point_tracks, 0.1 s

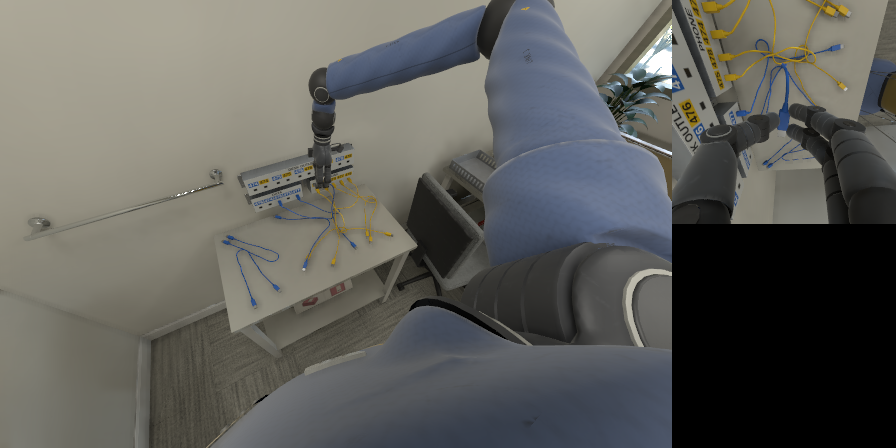R -66 -174 917, -10 65 76, 31 74 -59, 9, tips 0 -17 176, 15 15 178, -15 14 178. Base. Head -27 51. Camera 910, 0 -62 -78
0: (320.3, 154.9, 0.826)
1: (317.9, 178.4, 0.925)
2: (319.8, 182.8, 0.908)
3: (0.000, -0.017, 0.176)
4: (0.015, 0.015, 0.178)
5: (-0.015, 0.014, 0.178)
base: (0.000, 0.000, 0.000)
head: (-0.470, 0.889)

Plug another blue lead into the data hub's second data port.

0: (317.0, 136.9, 0.776)
1: (315.5, 164.3, 0.874)
2: (316.3, 167.4, 0.862)
3: (0.000, -0.001, 0.170)
4: (0.015, 0.002, 0.172)
5: (-0.015, 0.002, 0.173)
